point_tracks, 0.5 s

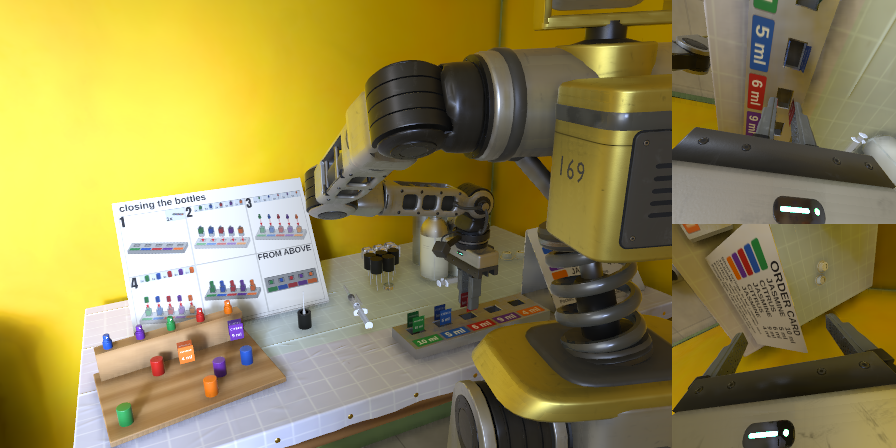R 555 -63 1101, -6 77 63, -28 -62 73, 110. L 267 154 1034, 4 95 32, -39 -28 88, 20. Base. Camera 1293, -4 -95 -31
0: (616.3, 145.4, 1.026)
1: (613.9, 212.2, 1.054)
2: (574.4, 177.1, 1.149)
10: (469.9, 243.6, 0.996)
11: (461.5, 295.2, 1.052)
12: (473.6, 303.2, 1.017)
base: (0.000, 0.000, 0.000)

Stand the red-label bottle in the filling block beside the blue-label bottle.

0: (616.4, 145.4, 1.026)
1: (614.0, 212.2, 1.054)
2: (574.5, 177.1, 1.149)
10: (469.6, 249.3, 1.000)
11: (459.2, 299.0, 1.062)
12: (475.5, 310.1, 1.014)
